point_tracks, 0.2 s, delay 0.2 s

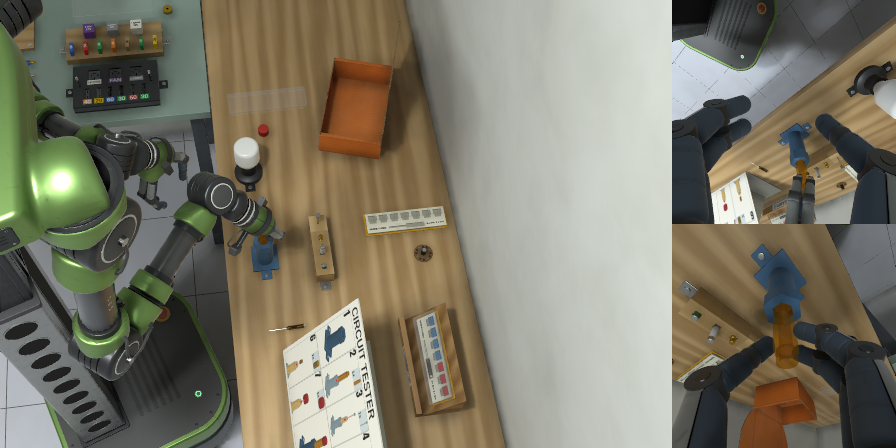R -157 12 1896, 8 19 98, -90 -41 15, 14, tips 0 -16 145, 12 17 146, -12 14 146. L -353 -77 1877, 10 45 89, 61 -73 30, 58, tips 0 38 146, 12 -37 147, -12 -37 147. Camera 2705, 4 -45 -89
0: (252.5, 217.5, 1.779)
1: (268.9, 231.9, 1.894)
2: (254.9, 225.4, 1.899)
3: (0.000, -0.016, 0.145)
4: (0.012, 0.017, 0.146)
5: (-0.012, 0.014, 0.146)
10: (153.4, 157.8, 1.771)
11: (181.5, 173.8, 1.889)
12: (157.3, 200.1, 1.865)
13: (0.000, 0.038, 0.146)
14: (0.012, -0.037, 0.147)
15: (-0.012, -0.037, 0.147)

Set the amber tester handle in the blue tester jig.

0: (252.5, 218.3, 1.782)
1: (266.1, 231.2, 1.898)
2: (257.7, 227.3, 1.901)
3: (0.000, -0.012, 0.144)
4: (0.012, 0.013, 0.145)
5: (-0.012, 0.012, 0.146)
10: (153.4, 157.8, 1.771)
11: (179.7, 175.7, 1.887)
12: (159.1, 198.1, 1.867)
13: (0.000, 0.030, 0.146)
14: (0.012, -0.029, 0.147)
15: (-0.012, -0.029, 0.147)
